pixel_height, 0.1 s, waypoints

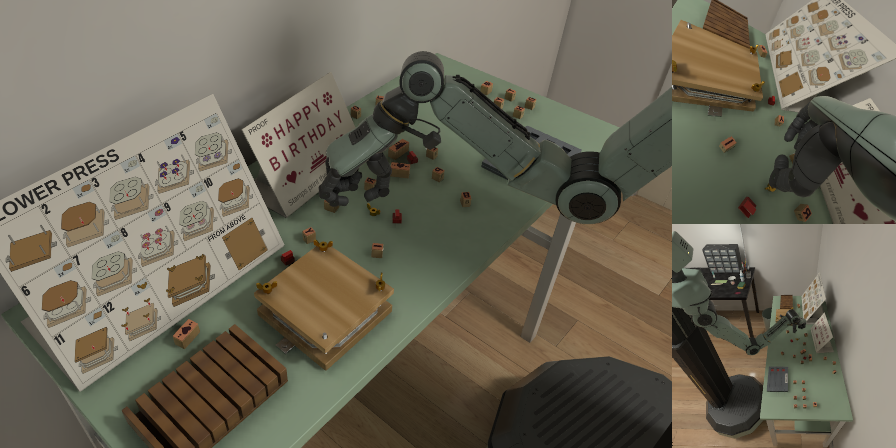R 29 760 856, 5 100 1, -98 5 -20, 15, tips 22 32 129, 23 81 130, 8 52 89, -14 48 79. Base. Camera 823, -1 69 72, 100 1 0

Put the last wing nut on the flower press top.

R378187051497451505499t500500500i500500500m500500499r500500500 B500500501
